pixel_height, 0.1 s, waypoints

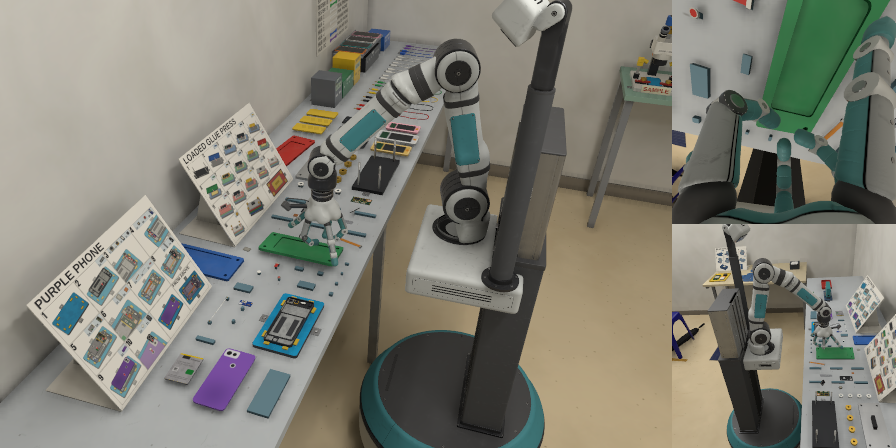R -30 972 1317, 0 100 -1, 82 1 58, 25, tips 0 -20 132, 109 -35 133, 12 17 133, -12 17 133, -112 -36 130. Base. Camera 1033, 0 57 82, 100 -1 0

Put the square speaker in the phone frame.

R324228061501513500499t500500500i504499496m500500500r500500500l500500500 B500500500
